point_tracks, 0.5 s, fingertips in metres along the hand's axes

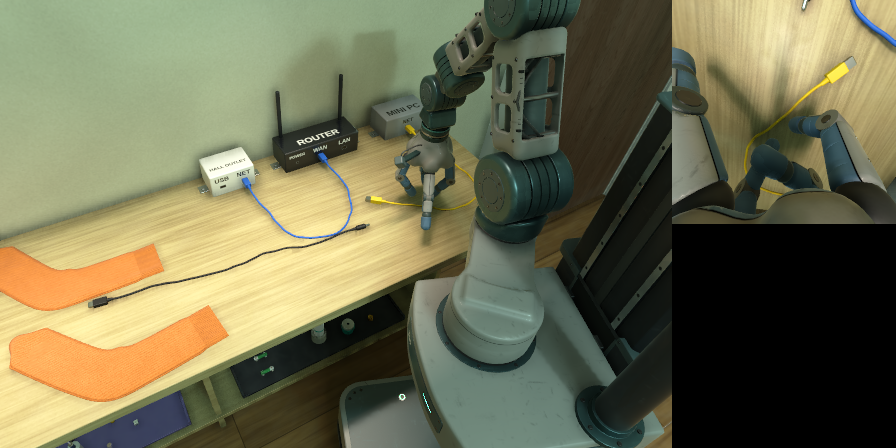R 201 -77 1126, -2 69 73, 9 -72 69, 84, tips 0 -126 135, 22 0 157, 0 -23 98, -22 0 157. Base. Camera 1551, 2 -69 -73
0: (429.8, 148.6, 1.039)
1: (422.1, 205.4, 1.090)
2: (420.5, 175.2, 1.161)
3 thumb: (0.000, -0.126, 0.135)
4 index: (0.022, 0.000, 0.157)
5 middle: (0.000, -0.023, 0.098)
6 ring: (-0.022, 0.000, 0.157)
base: (0.000, 0.000, 0.000)

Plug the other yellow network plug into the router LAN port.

0: (423.7, 137.0, 1.017)
1: (422.1, 195.4, 1.069)
2: (409.2, 165.4, 1.139)
6 ring: (-0.023, 0.000, 0.158)
